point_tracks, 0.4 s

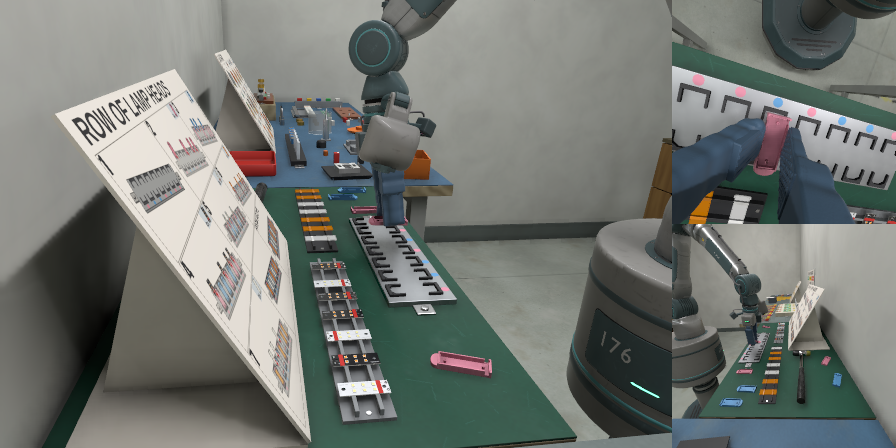R 88 -11 767, 10 97 23, 14 22 -97, 19. Base. Camera 310, 2 -94 -35
0: (385.6, 138.3, 0.739)
1: (388.6, 213.4, 0.786)
2: (395.0, 218.5, 0.748)
base: (0.000, 0.000, 0.000)

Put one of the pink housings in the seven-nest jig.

0: (389.3, 151.9, 0.705)
1: (391.9, 229.9, 0.750)
2: (398.2, 235.7, 0.714)
